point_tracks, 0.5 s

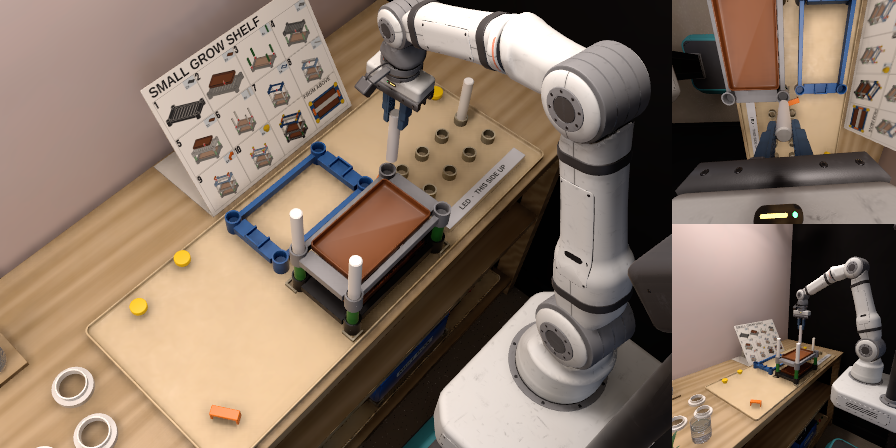R 107 -188 1340, 0 55 84, -77 -53 35, 21. Base. Camera 1286, 0 -55 -83
0: (399.9, 68.5, 1.239)
1: (404.2, 122.7, 1.333)
2: (385.9, 111.6, 1.347)
base: (0.000, 0.000, 0.000)

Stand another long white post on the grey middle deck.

0: (395.8, 77.9, 1.246)
1: (397.5, 129.8, 1.341)
2: (384.6, 121.9, 1.351)
